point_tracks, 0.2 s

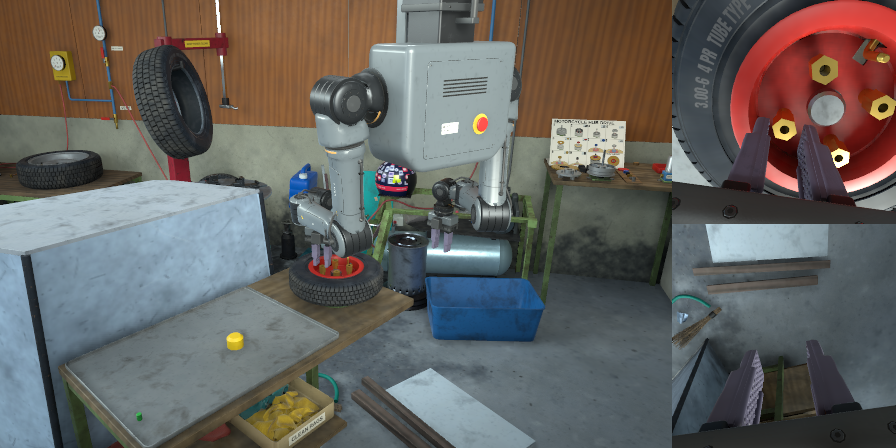R 368 78 1844, 1 93 36, 68 26 -69, 40. L -44 120 1676, 1 94 35, 93 12 -35, 28. Base. Camera 837, -1 -94 -35
0: (442.4, 213.2, 1.801)
1: (433.1, 242.9, 1.865)
2: (447.1, 247.9, 1.823)
10: (320.4, 225.6, 1.634)
11: (328.1, 261.9, 1.668)
12: (314.3, 259.7, 1.685)
base: (0.000, 0.000, 0.000)

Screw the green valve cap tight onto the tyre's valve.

0: (442.1, 213.2, 1.801)
1: (432.8, 242.9, 1.865)
2: (446.8, 247.9, 1.823)
10: (312.8, 224.8, 1.606)
11: (321.7, 261.1, 1.644)
12: (305.6, 259.9, 1.653)
